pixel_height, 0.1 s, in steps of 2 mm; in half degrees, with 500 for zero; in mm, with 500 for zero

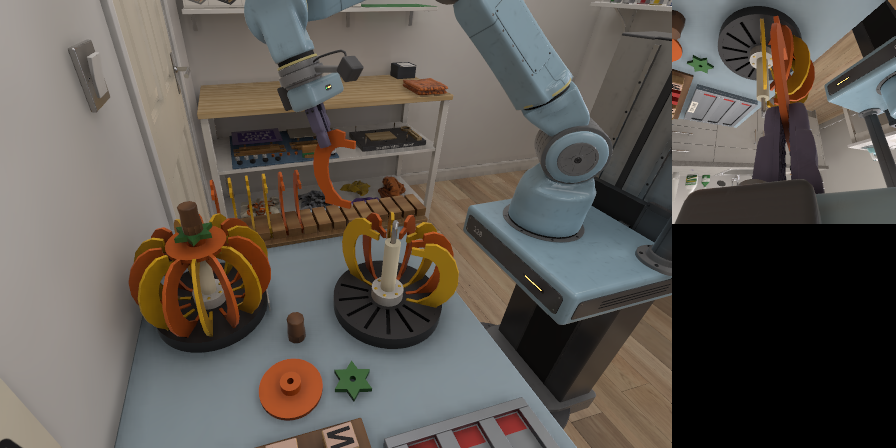R -17 209 551, 34 92 -17, 44 1 90, 4. Camera 1311, 0 56 83, 100 -1 0

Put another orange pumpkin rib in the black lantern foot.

R333138562500457500496
